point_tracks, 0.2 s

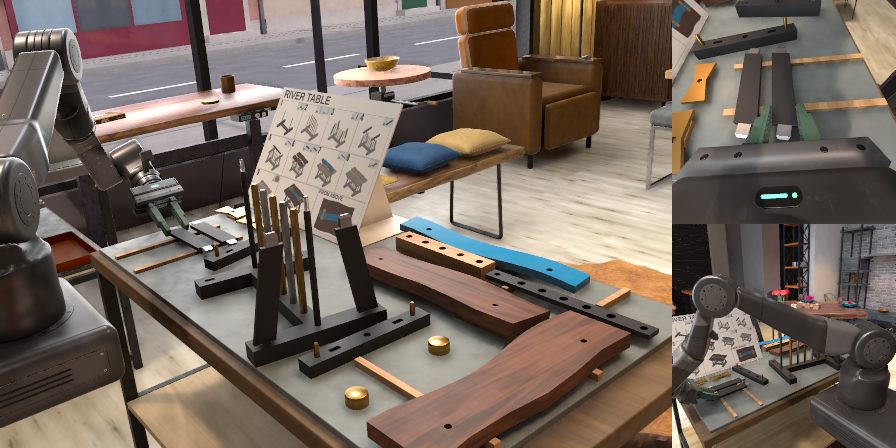R -349 7 1484, 56 70 -44, -78 27 -56, 33. Base. Camera 532, -8 -93 -35
0: (150.3, 188.7, 1.537)
1: (185.5, 222.7, 1.499)
2: (163.4, 229.4, 1.469)
base: (0.000, 0.000, 0.000)

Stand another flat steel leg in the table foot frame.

0: (151.4, 178.9, 1.526)
1: (180.2, 215.4, 1.480)
2: (171.7, 217.9, 1.469)
